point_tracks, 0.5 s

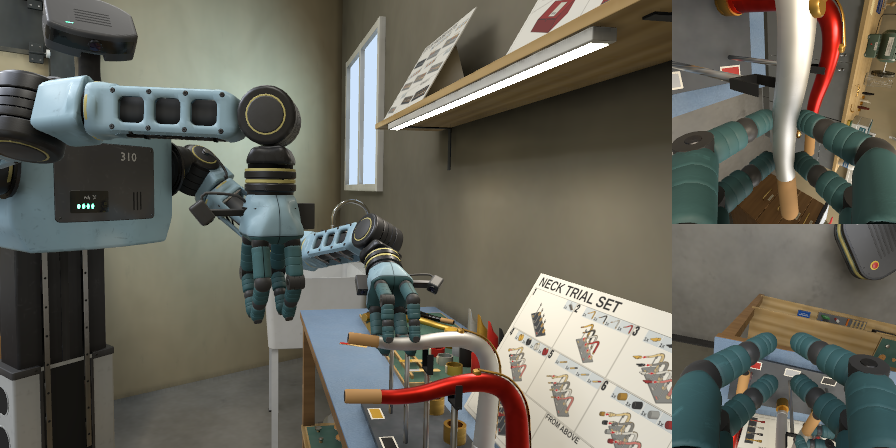R -78 98 603, -1 100 7, -37 -7 93, 9, tips 19 -13 131, 19 12 131, -19 13 131, -19 -13 131. L 88 163 704, 8 63 -77, 10 -77 -62, 12, tips 19 15 129, 19 -13 130, -19 -13 129, -19 14 129. Base. Camera 427, 1 -100 -7
0: (269.5, 204.4, 0.594)
1: (272.5, 308.1, 0.589)
2: (266.4, 302.7, 0.616)
3: (0.019, -0.013, 0.131)
4: (0.019, 0.012, 0.131)
5: (-0.019, 0.013, 0.131)
6: (-0.019, -0.013, 0.131)
10: (385.1, 278.6, 0.797)
11: (400.4, 333.1, 0.694)
12: (396.2, 347.6, 0.714)
13: (0.019, 0.015, 0.129)
14: (0.019, -0.013, 0.130)
15: (-0.019, -0.013, 0.129)
16: (-0.019, 0.014, 0.129)
base: (0.000, 0.000, 0.000)

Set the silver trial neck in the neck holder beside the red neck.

0: (270.3, 204.7, 0.594)
1: (273.3, 308.5, 0.589)
2: (267.2, 303.1, 0.616)
10: (368.5, 296.3, 0.796)
11: (385.3, 355.9, 0.698)
12: (384.2, 364.6, 0.710)
13: (0.019, -0.004, 0.120)
14: (0.019, 0.019, 0.109)
15: (-0.020, 0.018, 0.110)
16: (-0.020, -0.018, 0.109)
